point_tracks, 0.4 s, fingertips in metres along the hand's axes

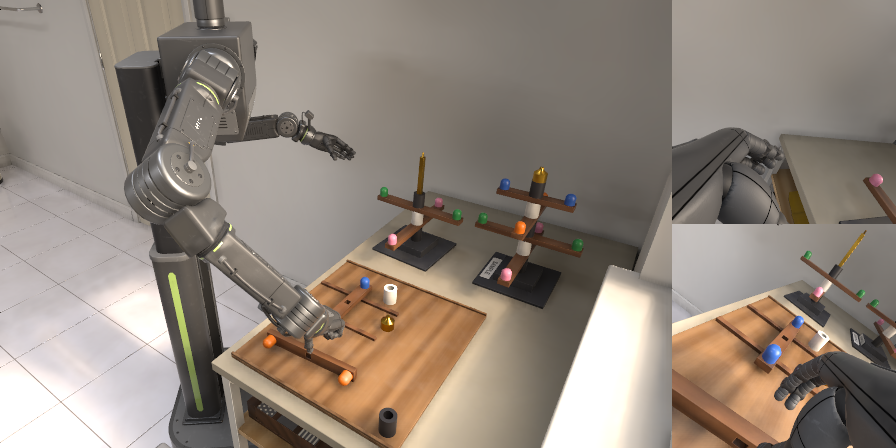R -37 239 969, -9 80 59, 55 -45 70, 39, tips 12 13 104, 20 64 105, 5 65 105, -8 33 56, -18 33 50. L 25 -218 1499, 65 72 -25, -59 26 -77, 81, tips 13 10 103, 18 -89 104, 3 -90 105, -11 -90 102, -24 -88 86. Base. Camera 742, -1 -87 -49
0: (321.5, 297.9, 0.898)
1: (308.6, 348.1, 0.948)
2: (325.0, 330.3, 0.989)
3 thumb: (0.012, 0.013, 0.104)
4 index: (0.020, 0.064, 0.105)
5 middle: (0.005, 0.065, 0.105)
6 ring: (-0.008, 0.033, 0.056)
7 little: (-0.018, 0.033, 0.050)
10: (318.6, 129.3, 1.529)
11: (333.4, 156.8, 1.460)
12: (351.5, 152.2, 1.537)
13 thumb: (0.013, 0.010, 0.103)
14 index: (0.018, -0.089, 0.104)
15 middle: (0.003, -0.090, 0.105)
16 ring: (-0.011, -0.090, 0.102)
17 little: (-0.024, -0.088, 0.086)
base: (0.000, 0.000, 0.000)

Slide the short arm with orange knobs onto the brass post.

0: (310.7, 309.7, 0.901)
1: (309.1, 359.7, 0.953)
2: (323.0, 342.3, 0.988)
3 thumb: (0.012, 0.017, 0.104)
4 index: (0.020, 0.062, 0.105)
5 middle: (0.005, 0.062, 0.105)
6 ring: (-0.008, 0.034, 0.056)
7 little: (-0.017, 0.033, 0.049)
10: (318.4, 129.2, 1.529)
11: (333.2, 156.8, 1.460)
12: (351.3, 152.2, 1.537)
